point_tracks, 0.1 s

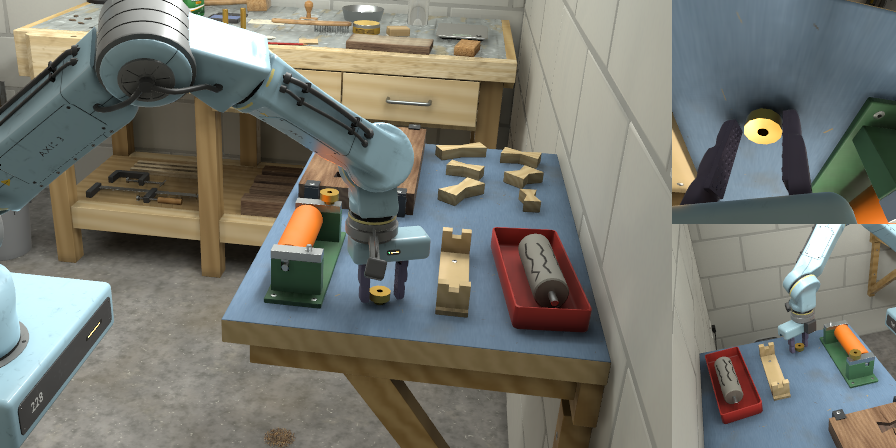R 44 93 1128, -3 90 43, -97 8 -23, 38. Camera 571, 3 -91 -42
0: (371.5, 211.0, 1.076)
1: (387.8, 288.9, 1.134)
2: (346.8, 292.9, 1.121)

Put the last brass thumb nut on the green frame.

0: (373.6, 210.8, 1.077)
1: (387.4, 289.0, 1.134)
2: (350.7, 292.5, 1.122)
